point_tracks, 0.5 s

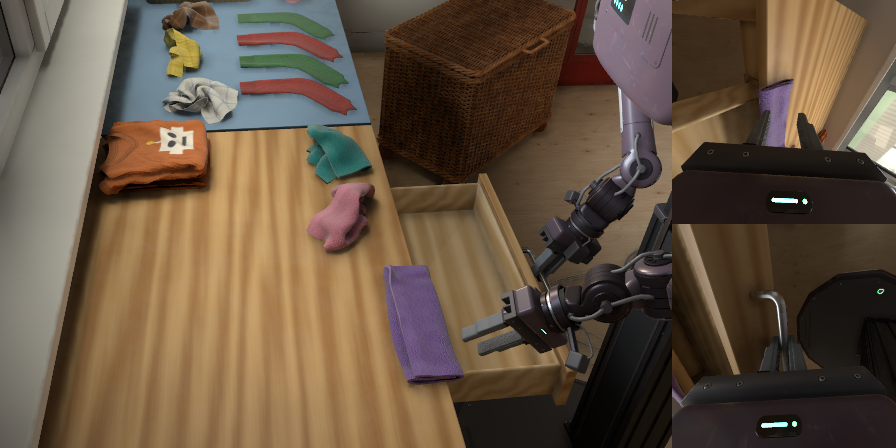R 405 99 1499, -52 70 50, 84 32 43, 12. L 218 179 1150, -78 40 48, -62 -53 -57, 38. Base. Camera 1717, 3 -76 -65
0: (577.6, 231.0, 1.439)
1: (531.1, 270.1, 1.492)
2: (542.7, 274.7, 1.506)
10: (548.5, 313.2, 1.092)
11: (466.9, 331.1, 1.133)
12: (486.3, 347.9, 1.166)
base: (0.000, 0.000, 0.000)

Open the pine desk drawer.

0: (584.1, 229.2, 1.442)
1: (539.6, 269.0, 1.498)
2: (547.0, 272.0, 1.507)
10: (548.4, 312.9, 1.092)
11: (466.8, 330.9, 1.134)
12: (486.2, 347.8, 1.167)
base: (0.000, 0.000, -0.001)
